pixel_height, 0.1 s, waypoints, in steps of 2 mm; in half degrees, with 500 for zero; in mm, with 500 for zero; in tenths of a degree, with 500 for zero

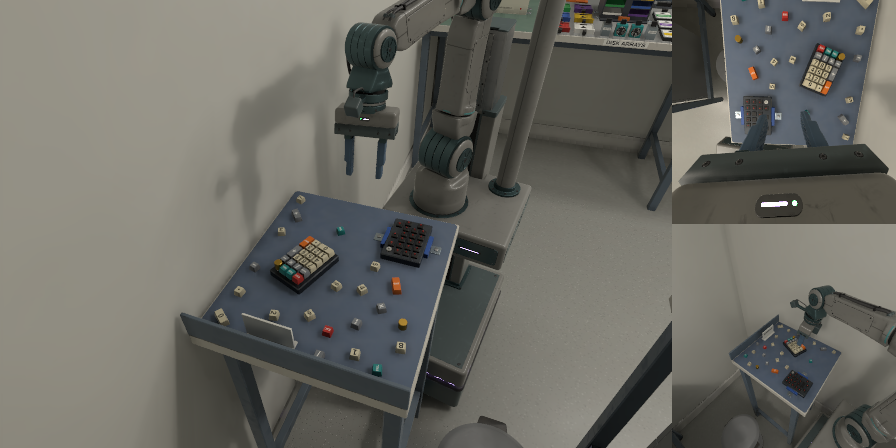R 35 496 715, -6 98 -20, -97 0 25, 46. Base. Camera 1563, -3 66 75, 100 4 0

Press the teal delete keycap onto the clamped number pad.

R365195528497497501481 B500500500
